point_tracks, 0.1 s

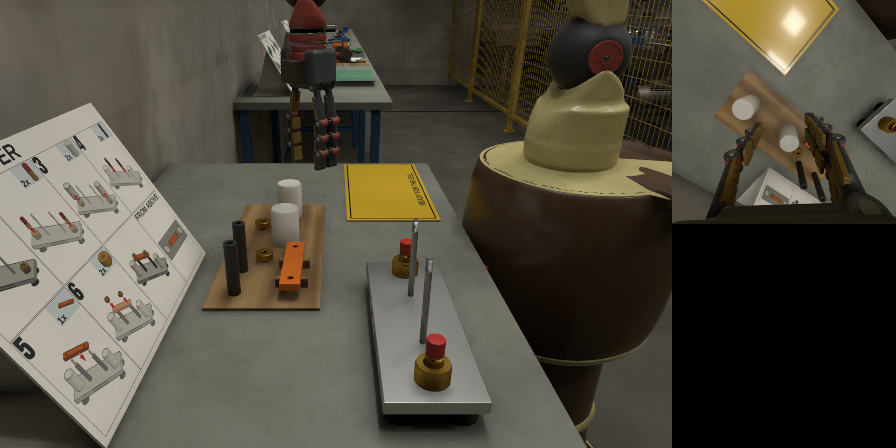R -46 -127 909, 1 92 39, 68 28 -67, 68. Camera 410, 0 -91 -41
0: (307.5, 83.8, 0.863)
1: (294.2, 148.1, 0.939)
2: (326.0, 156.9, 0.879)

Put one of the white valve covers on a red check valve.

0: (293.0, 90.5, 0.911)
1: (278.7, 151.5, 0.983)
2: (313.2, 159.0, 0.934)
